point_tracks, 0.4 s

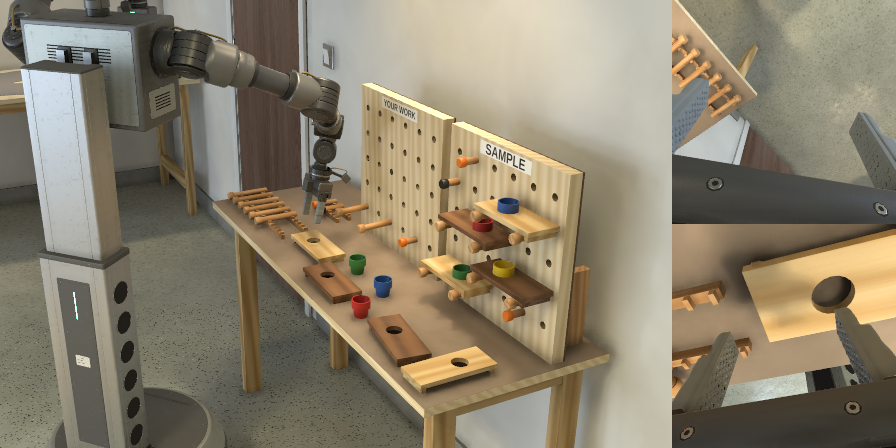R -75 -27 2677, -20 94 28, 44 34 -83, 76. L -586 -529 2595, 1 93 38, -92 -14 35, 110. Base. Camera 1076, -1 -93 -38
0: (318.3, 177.2, 2.644)
1: (304.4, 209.2, 2.717)
2: (317.3, 219.4, 2.637)
10: (135.8, 5.5, 2.549)
11: (121.3, 44.9, 2.618)
12: (158.0, 47.8, 2.572)
base: (0.000, 0.000, 0.000)

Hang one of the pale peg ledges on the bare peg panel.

0: (316.3, 186.9, 2.653)
1: (302.5, 218.5, 2.726)
2: (315.3, 229.0, 2.646)
10: (135.7, 5.5, 2.549)
11: (121.2, 44.9, 2.617)
12: (157.9, 47.8, 2.571)
